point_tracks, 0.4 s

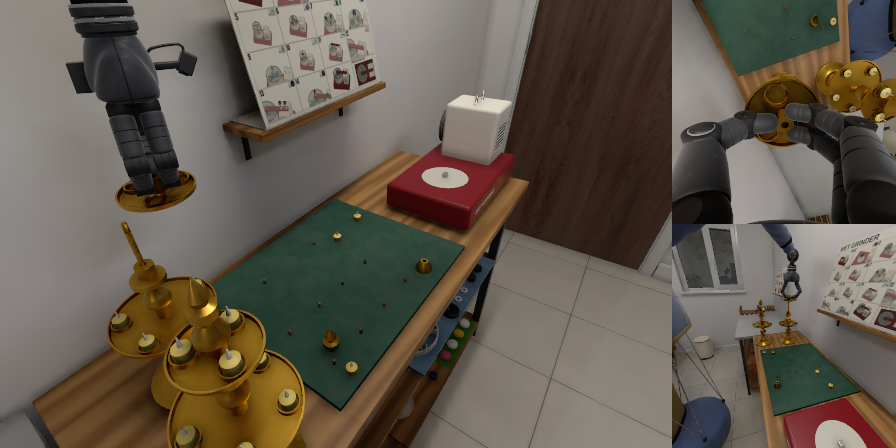R -240 -55 485, 3 86 51, 51 43 -75, 8, tips 0 -18 158, 15 10 160, -15 15 161. Base. Camera 1373, -5 -82 -57
0: (126.0, 88.0, 0.424)
1: (153.9, 178.6, 0.496)
2: (156.8, 185.9, 0.475)
3: (0.000, -0.018, 0.158)
4: (0.015, 0.010, 0.160)
5: (-0.015, 0.015, 0.161)
base: (0.000, 0.000, 0.000)

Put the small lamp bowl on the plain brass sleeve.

0: (81.6, 101.9, 0.400)
1: (116.7, 197.6, 0.466)
2: (118.2, 203.0, 0.451)
3: (0.000, -0.010, 0.154)
4: (0.015, 0.007, 0.159)
5: (-0.015, 0.002, 0.152)
